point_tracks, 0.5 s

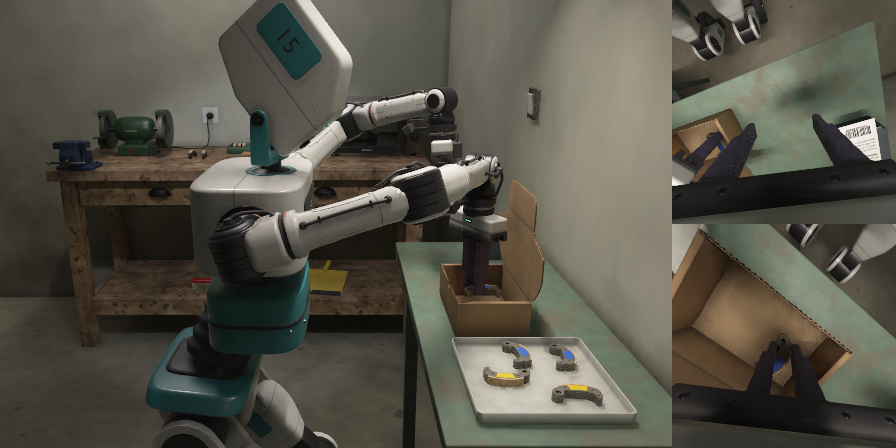R 297 135 1346, 1 96 28, -48 -25 84, 23. L 269 -40 1529, 7 98 18, 23 -19 95, 90. Base. Camera 1418, -1 -96 -28
0: (476.1, 232.4, 1.312)
1: (479.6, 288.9, 1.327)
2: (466.2, 282.3, 1.364)
10: (442.7, 157.7, 1.507)
11: (446.0, 203.1, 1.581)
12: (443.2, 210.6, 1.476)
base: (0.000, 0.000, 0.000)

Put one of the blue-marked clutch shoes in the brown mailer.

0: (475.6, 244.1, 1.319)
1: (480.8, 301.1, 1.330)
2: (464.3, 292.4, 1.376)
10: (442.5, 157.7, 1.507)
11: (445.9, 203.0, 1.581)
12: (443.1, 210.5, 1.476)
